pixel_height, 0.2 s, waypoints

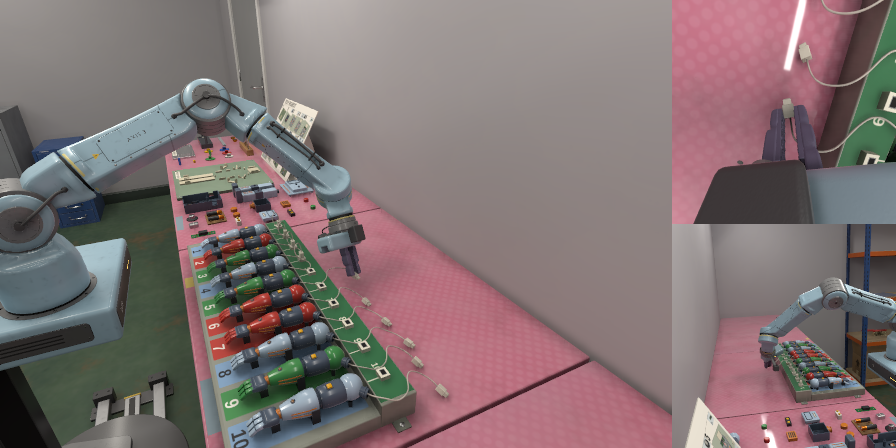R 28 478 750, 23 85 -47, -65 -23 -73, 11. Base. Camera 492, -1 44 90, 100 3 0

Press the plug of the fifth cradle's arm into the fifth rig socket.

R352264024504491514489
